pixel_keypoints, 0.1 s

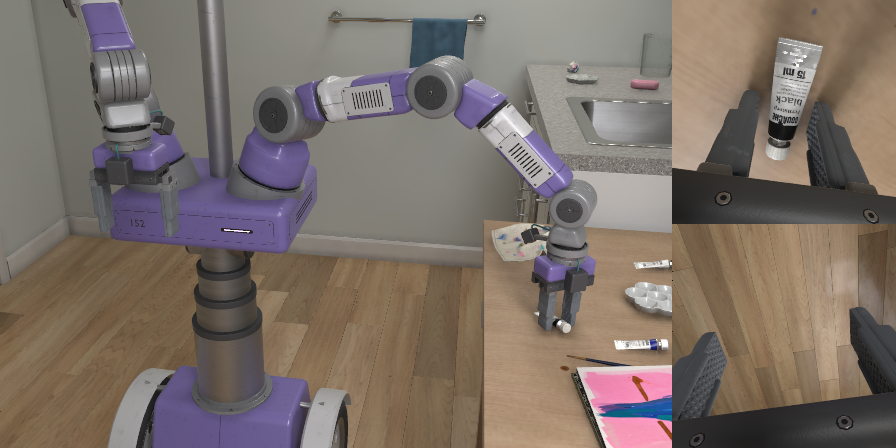R -297 0 1060, 0 92 39, 98 7 -17, 94. L 397 171 1266, 0 92 39, 95 -12 29, 38. Camera 667, 0 -92 -39

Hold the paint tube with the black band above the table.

R294385500 L726550501730636500705643501
